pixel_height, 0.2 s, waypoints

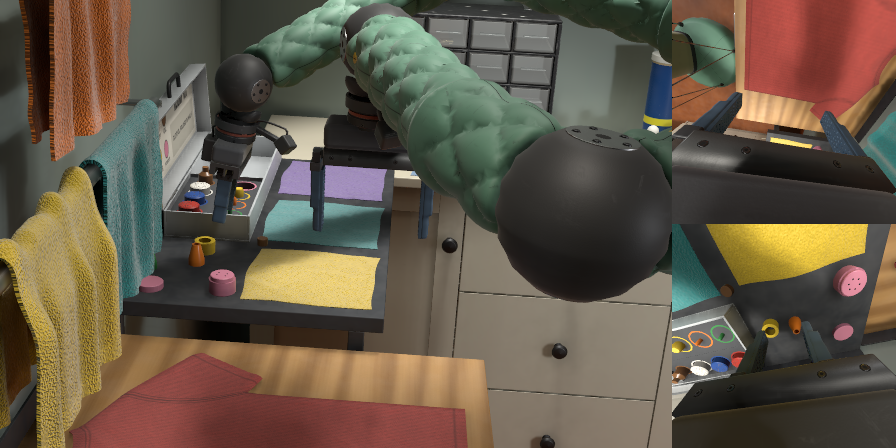R -154 617 1618, -15 99 1, -10 0 -100, 48. L 59 457 1170, 0 100 0, -99 0 10, 110. Base. Camera 708, 2 37 93, 100 -4 0

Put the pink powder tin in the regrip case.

R222221089499500493500 L370222252
